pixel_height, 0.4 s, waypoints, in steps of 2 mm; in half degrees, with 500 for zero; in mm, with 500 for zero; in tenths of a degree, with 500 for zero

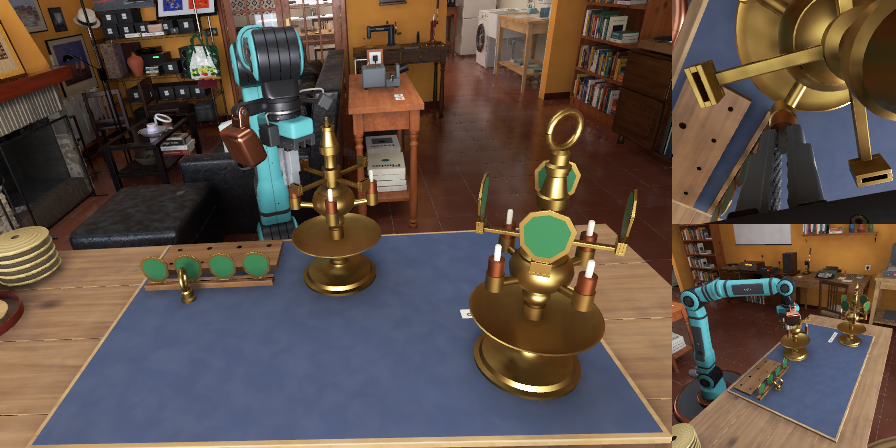R -109 317 785, 0 100 0, 67 0 -74, 7. Base. Camera 1405, -4 47 88, 100 8 0

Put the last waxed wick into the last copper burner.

R291178544500500500513 B500500500
